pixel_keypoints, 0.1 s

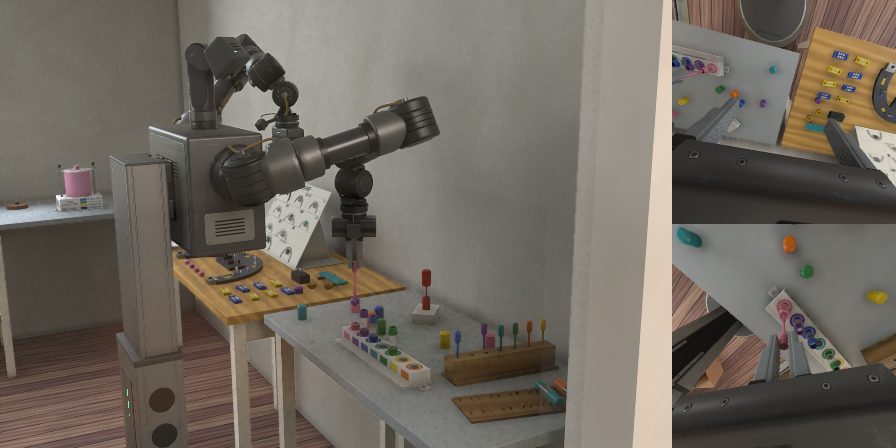R 47 100 1976, 1 98 22, 100 0 -7, 12. L -133 -148 2148, 2 98 21, -45 -18 88, 110. Base. Camera 734, -2 -98 -21

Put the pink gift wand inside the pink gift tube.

R517491500513560500523560500 L450354500 B500500500
